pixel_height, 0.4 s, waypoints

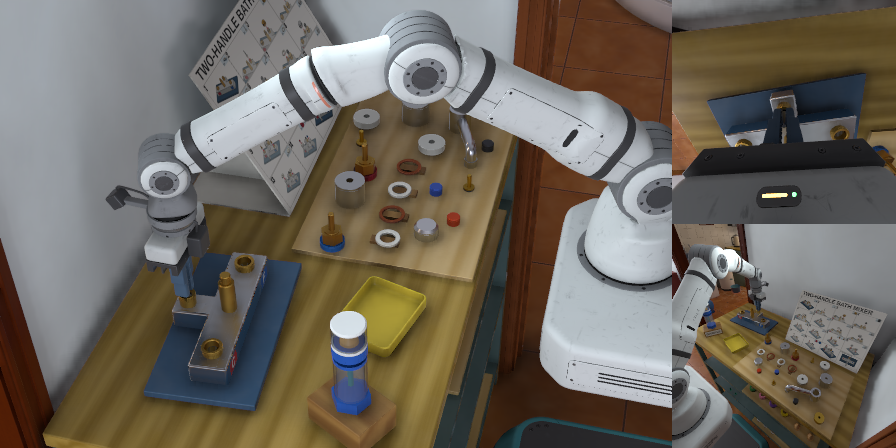R -265 1144 1196, -1 100 0, 28 0 96, 6. Camera 1230, -2 65 76, 100 3 0

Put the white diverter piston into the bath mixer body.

R184288077500499499494
